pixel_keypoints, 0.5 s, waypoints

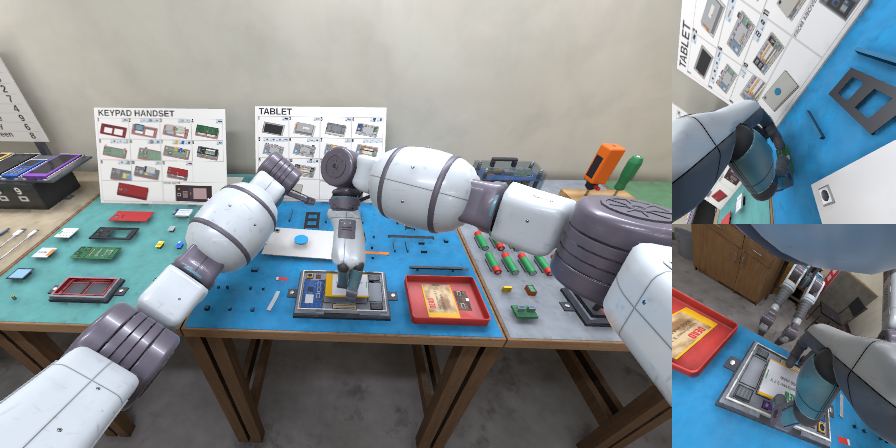R 34 132 684, 1 79 62, -10 61 -78, 34, tips 23 21 141, 23 95 143, 9 55 79. L -221 -31 935, -47 68 56, 2 65 -76, 3, tips 24 -42 133, 27 -75 136, 9 -55 93. Base. Camera 556, 0 -80 -60

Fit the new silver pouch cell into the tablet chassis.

R515529505515578496513599513t500513497i502487497m500500500 L441439501427489497428479504t500500500i500500500m499500499 B500500500
